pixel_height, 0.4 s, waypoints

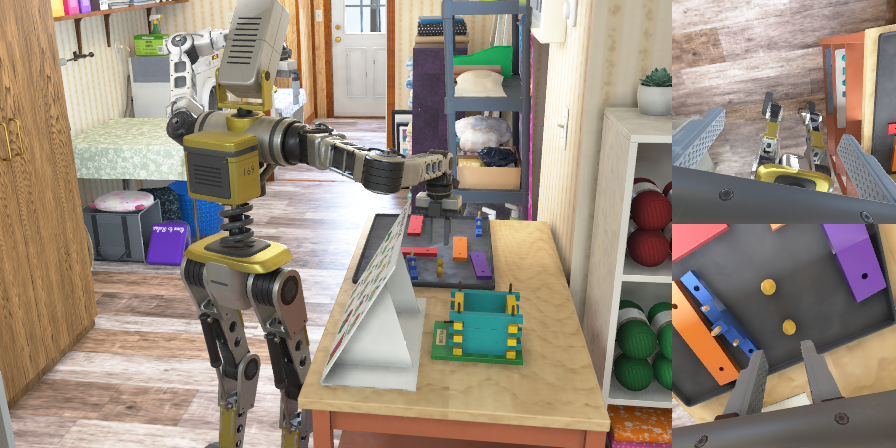R 250 687 1787, 1 100 -1, 93 -1 -37, 34. L -185 394 2276, 0 100 0, 85 0 -52, 110. Base. Camera 797, -1 34 94, 100 3 0

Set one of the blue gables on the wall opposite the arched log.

R411237088500457501500 L279098403 B500500500
